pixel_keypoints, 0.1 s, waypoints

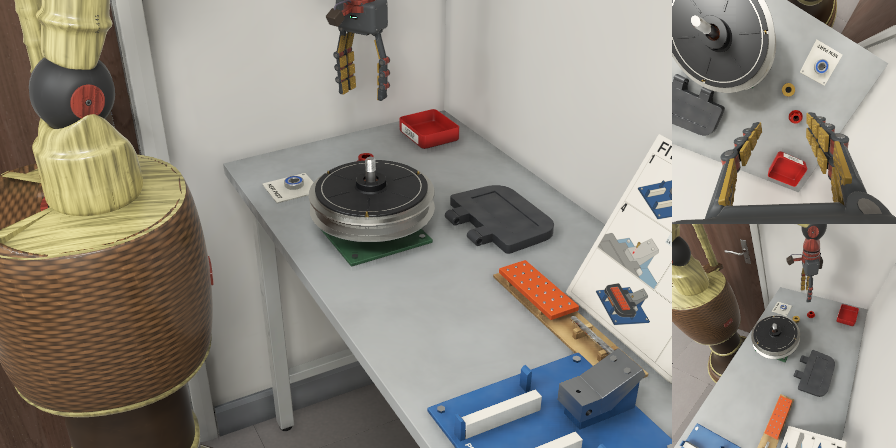R 57 -276 1687, 5 85 53, -80 -29 53, 73. Base. Camera 874, -5 -85 -53

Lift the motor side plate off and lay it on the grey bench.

R527231446549329447510313449 B500500500
